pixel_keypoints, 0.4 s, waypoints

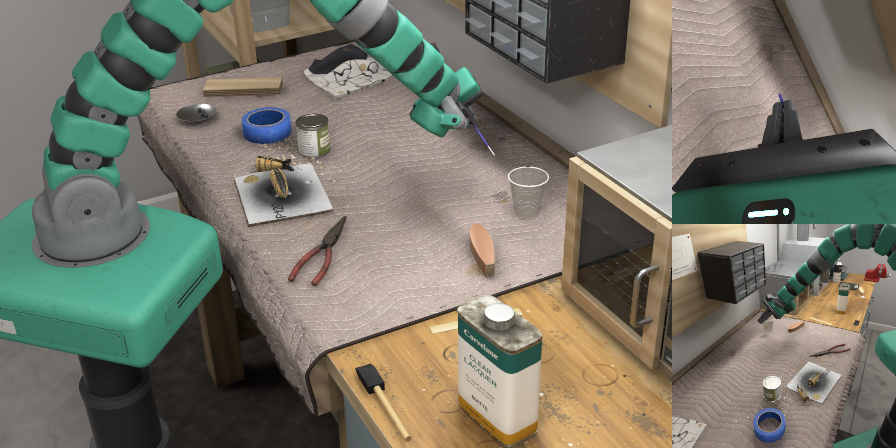R 246 -193 1862, 48 30 83, 79 -55 -26, 3. Camera 980, -7 -85 -53

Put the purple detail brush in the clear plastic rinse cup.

R646331446663349454678347449
